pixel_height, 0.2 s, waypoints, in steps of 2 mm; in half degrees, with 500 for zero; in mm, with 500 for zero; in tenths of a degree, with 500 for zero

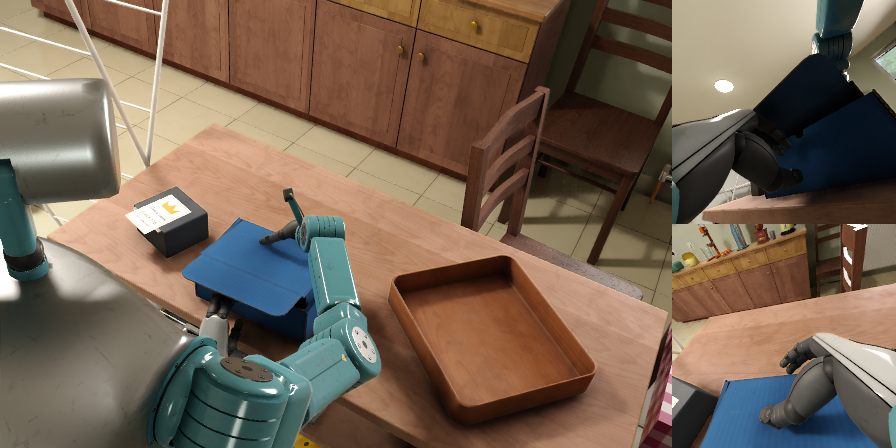R -37 917 1031, -72 61 34, 62 33 72, 63, tips 13 6 124, 21 84 125, 4 84 125. L -107 969 862, 25 31 92, 25 89 -37, 33, tips 15 -23 125, 21 -72 126, 4 -71 125. Base. Camera 1778, 6 65 76, 100 -9 0

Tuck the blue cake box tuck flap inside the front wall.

R278236429500500499498t495502500i500500500m500500500 L224323405500500500499t500501500i500501500m500500500 B500500500
